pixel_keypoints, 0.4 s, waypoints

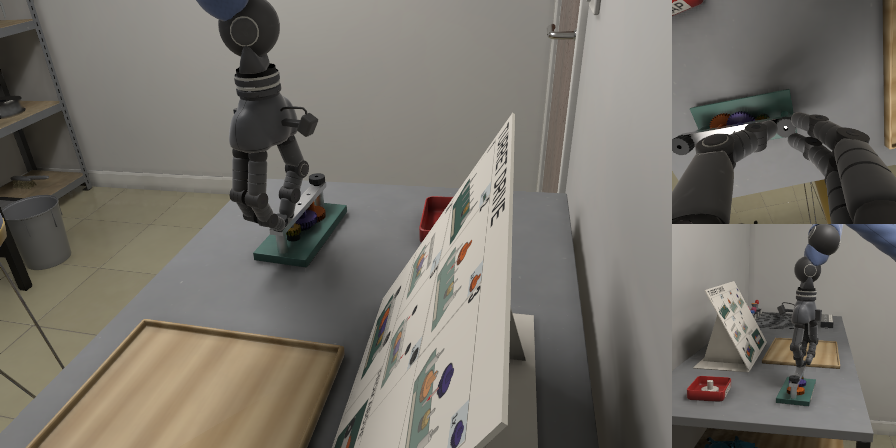R -87 -20 839, 9 88 47, -57 43 -70, 15, tips 0 -20 177, 15 19 178, -15 16 178. Base. Camera 1282, -8 -87 -48

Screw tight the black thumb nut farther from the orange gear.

R430365498448477486435480513t500511496i500491497m500492497 B500500500
